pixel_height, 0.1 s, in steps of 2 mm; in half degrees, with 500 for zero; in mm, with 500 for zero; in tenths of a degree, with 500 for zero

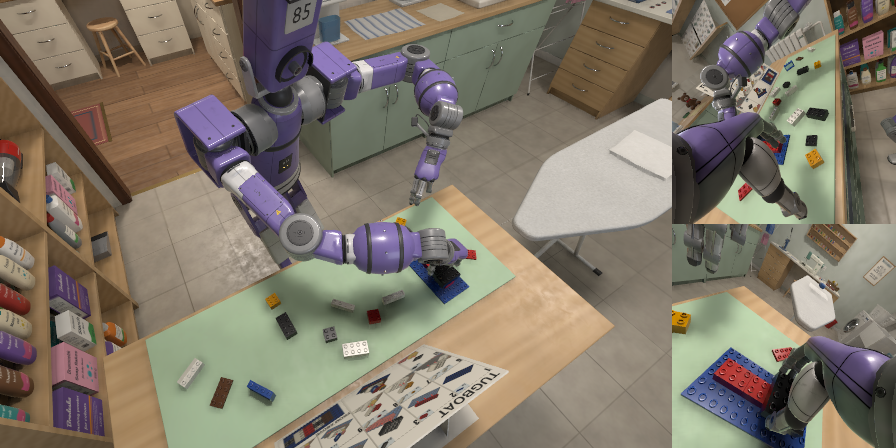R 273 809 482, 0 100 0, 85 0 53, 58, tips 14 7 124, 23 79 125, 6 80 125, -11 43 55. L 229 729 699, 0 100 0, 39 0 92, 88, tips 15 5 125, 23 -98 126, 6 -98 125, -10 -40 66. Base. Camera 1729, -3 79 62, 100 3 0

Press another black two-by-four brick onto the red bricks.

R440264460500500500486t502531495i499483497m500485496r500500500 L418189500500500500499t500500500i500501500m500500500r500500499
